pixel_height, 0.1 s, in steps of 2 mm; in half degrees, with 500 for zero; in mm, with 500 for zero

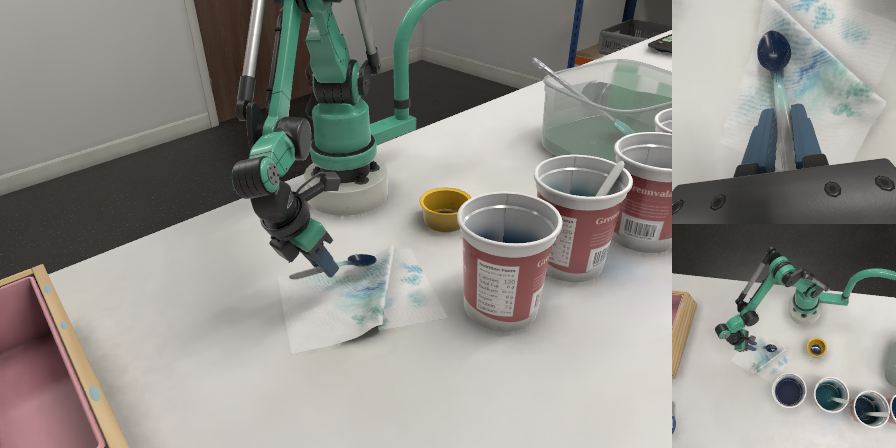R -53 450 605, 32 90 30, 67 0 -74, 13. Camera 1370, -4 54 84, 100 8 0

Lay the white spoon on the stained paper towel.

R323271453500500500497
